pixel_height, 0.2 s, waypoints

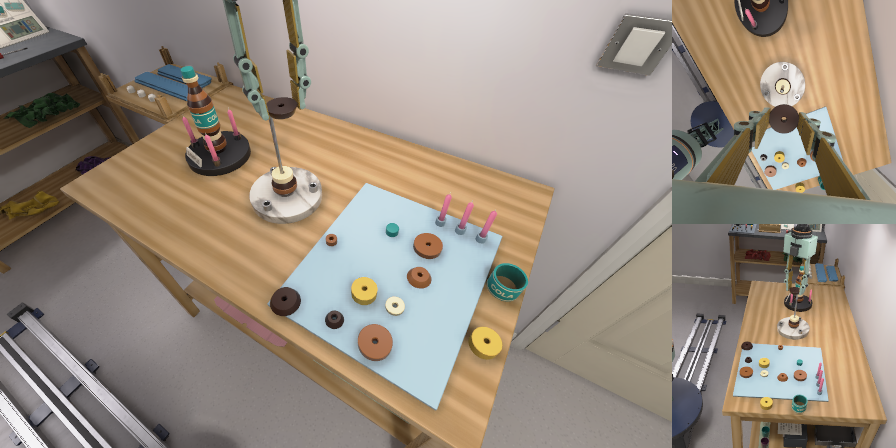R -108 284 530, 1 100 -1, 88 0 47, 55. Camera 567, -2 76 64, 100 3 0

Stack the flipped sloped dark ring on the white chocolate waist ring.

R267090281501500501495
